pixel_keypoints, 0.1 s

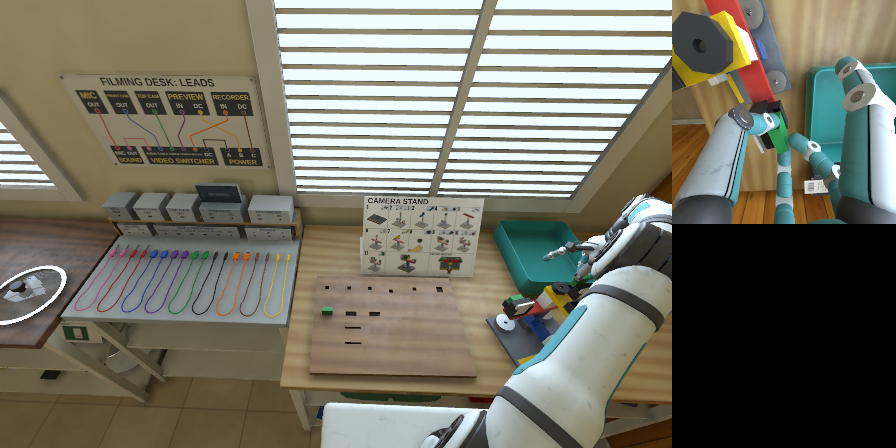R 718 149 861, 0 69 72, 85 -38 37, 25, tips 0 -23 146, 89 -29 145, 8 10 142, -15 21 147, -89 -29 145. Base. Camera 1720, 0 -70 -71

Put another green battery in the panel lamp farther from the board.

R770538499740579503745572496t500510495i500500500m500500500r506485493l500499500 B500500500
